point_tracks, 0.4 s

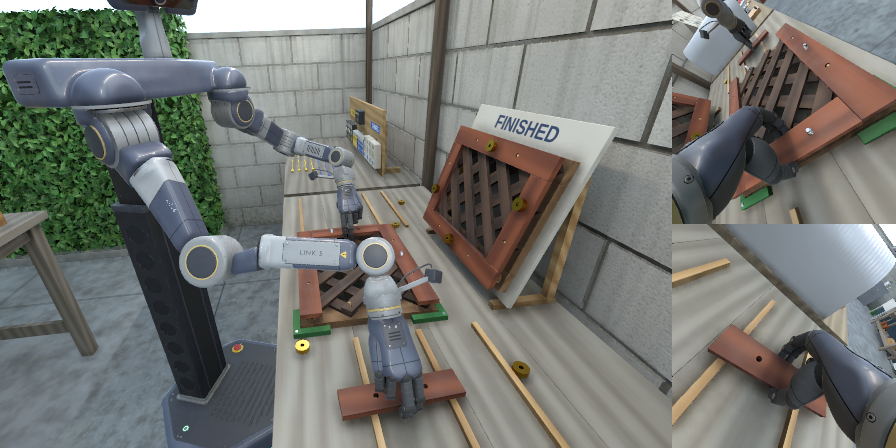R 114 291 564, 4 90 44, 19 42 -89, 48, tips 15 14 125, 24 77 126, 6 76 126, -10 41 66, -21 39 60. L 34 18 1074, 8 89 46, -12 -45 89, 45, tips 15 -18 124, 24 -78 125, 6 -78 125, -10 -43 56, -22 -42 51. Base. Camera 536, -4 -90 -43
0: (404.0, 338.7, 0.512)
1: (393.8, 373.7, 0.594)
2: (408.1, 407.9, 0.534)
3: (0.015, 0.014, 0.125)
4: (0.024, 0.077, 0.126)
5: (0.006, 0.076, 0.126)
6: (-0.010, 0.041, 0.066)
7: (-0.021, 0.039, 0.060)
10: (342.8, 195.0, 1.019)
11: (343.8, 224.1, 1.102)
12: (346.7, 233.2, 1.045)
13: (0.015, -0.018, 0.124)
14: (0.024, -0.078, 0.125)
15: (0.006, -0.078, 0.125)
16: (-0.010, -0.043, 0.056)
17: (-0.022, -0.042, 0.051)
base: (0.000, 0.000, 0.000)

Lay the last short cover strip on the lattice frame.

0: (404.1, 337.5, 0.511)
1: (395.5, 376.6, 0.586)
2: (406.3, 402.3, 0.540)
3: (0.016, 0.028, 0.123)
4: (0.023, 0.071, 0.125)
5: (0.006, 0.069, 0.124)
6: (-0.010, 0.041, 0.063)
7: (-0.021, 0.039, 0.058)
10: (342.8, 194.8, 1.019)
11: (344.1, 224.9, 1.096)
12: (346.4, 231.9, 1.051)
13: (0.015, -0.025, 0.124)
14: (0.023, -0.075, 0.125)
15: (0.006, -0.074, 0.125)
17: (-0.021, -0.042, 0.051)
